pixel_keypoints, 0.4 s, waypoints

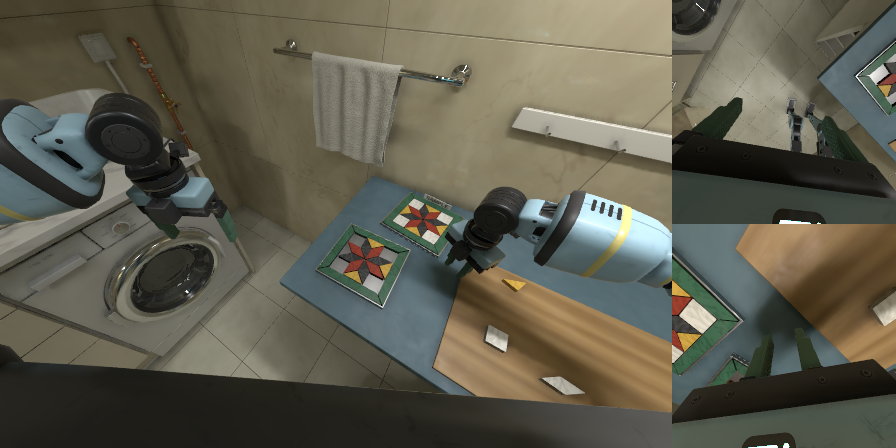R 308 112 577, 0 66 75, 39 69 -61, 31. L -264 18 441, 0 66 75, 100 5 -4, 110. Base. Camera 1353, 0 -66 -75

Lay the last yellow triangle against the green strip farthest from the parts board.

R702532474665560481674587475 L332440500 B500500500
